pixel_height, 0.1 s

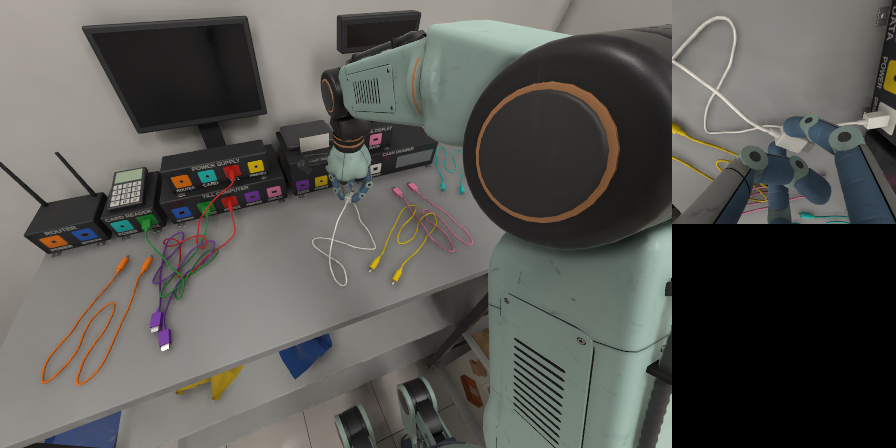R 30 411 472, 4 99 11, 29 -11 95, 21, tips 0 28 102, 14 0 145, -14 0 144. Base. Head -21 47. Camera 490, 0 73 68, 100 0 0

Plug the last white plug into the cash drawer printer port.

R366189080500528499485t500499501i476497487m524496486
